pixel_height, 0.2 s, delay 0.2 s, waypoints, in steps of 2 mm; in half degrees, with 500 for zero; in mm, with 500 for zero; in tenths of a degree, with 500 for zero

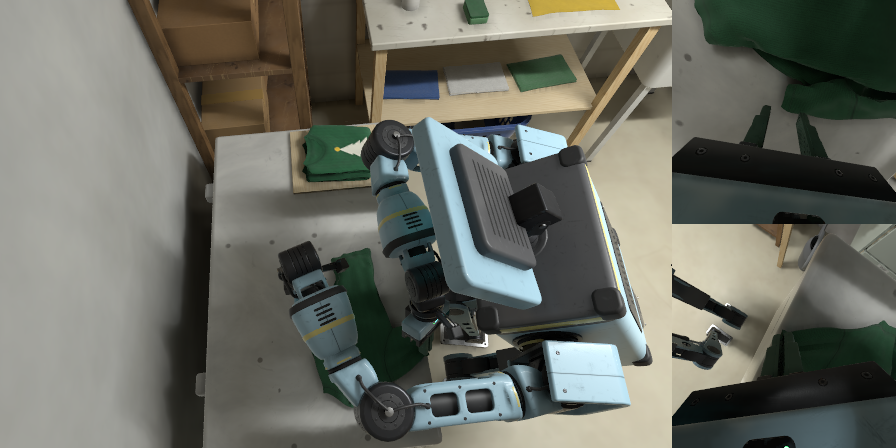R 176 1055 250, 8 91 -41, -69 -25 -68, 4. L -91 1030 359, 0 100 0, 10 0 -100, 37. Base. Camera 1940, -2 88 48, 100 3 0

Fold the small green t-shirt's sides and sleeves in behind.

R424346443500500500502 L307300450501500501500 B500500500
